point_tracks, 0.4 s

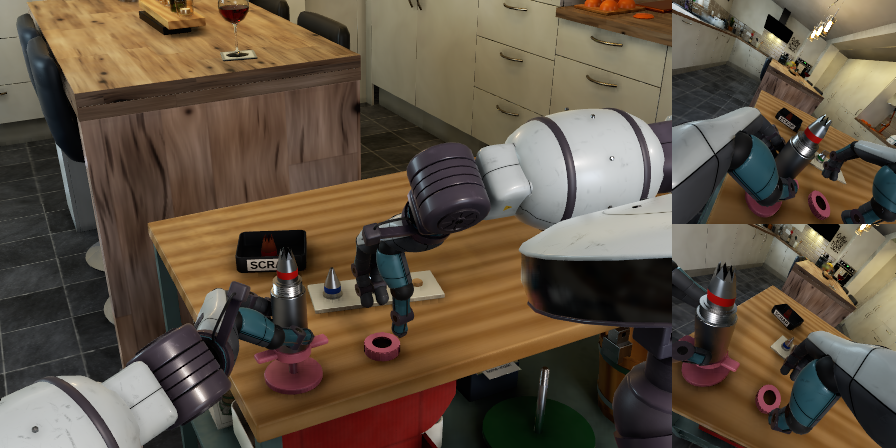R 69 118 1069, 2 90 44, -40 -39 83, 62, tips 21 17 153, 30 99 154, 6 99 155. L -67 134 1013, 71 16 68, 61 33 -72, 39, tips 21 -26 153, 30 -85 155, 6 -86 154. Camera 647, -3 -90 -44
0: (384.6, 230.4, 1.017)
1: (398.0, 321.9, 1.036)
2: (371.4, 293.7, 1.103)
3: (0.021, 0.017, 0.153)
4: (0.030, 0.099, 0.154)
5: (0.006, 0.099, 0.155)
10: (210.0, 316.8, 0.931)
11: (297.5, 333.7, 0.992)
12: (272.3, 314.9, 1.035)
13: (0.021, -0.026, 0.153)
14: (0.030, -0.085, 0.155)
15: (0.006, -0.086, 0.154)

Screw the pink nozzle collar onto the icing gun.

0: (382.2, 238.9, 1.022)
1: (395.5, 329.8, 1.040)
2: (369.4, 301.4, 1.107)
3: (0.021, 0.018, 0.153)
4: (0.030, 0.098, 0.154)
5: (0.006, 0.098, 0.155)
10: (209.7, 317.0, 0.931)
11: (293.9, 331.3, 0.998)
12: (275.2, 317.3, 1.029)
13: (0.024, -0.058, 0.144)
14: (0.029, -0.064, 0.149)
15: (0.007, -0.075, 0.151)
